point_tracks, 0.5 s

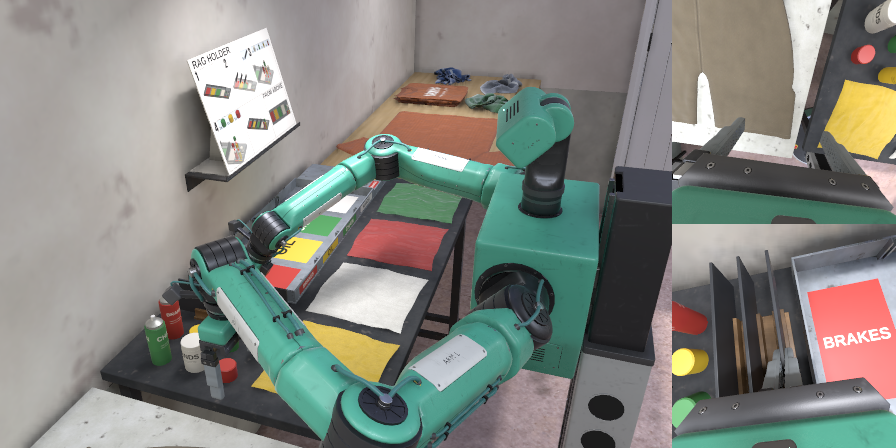R -246 159 1565, -44 69 57, 36 -45 82, 4. L -170 243 1031, 3 88 47, 36 -45 82, 110. Base. Camera 922, -3 -88 -47
0: (256.5, 254.0, 1.496)
1: (237.1, 287.3, 1.555)
2: (241.8, 282.3, 1.575)
10: (226.4, 308.7, 0.975)
11: (252.8, 342.9, 1.084)
12: (214.8, 392.3, 0.978)
base: (0.000, 0.000, 0.000)

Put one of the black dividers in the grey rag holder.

0: (255.2, 241.1, 1.480)
1: (235.9, 275.1, 1.540)
2: (240.2, 270.7, 1.558)
10: (226.5, 308.7, 0.975)
11: (252.8, 342.9, 1.084)
12: (214.8, 392.3, 0.978)
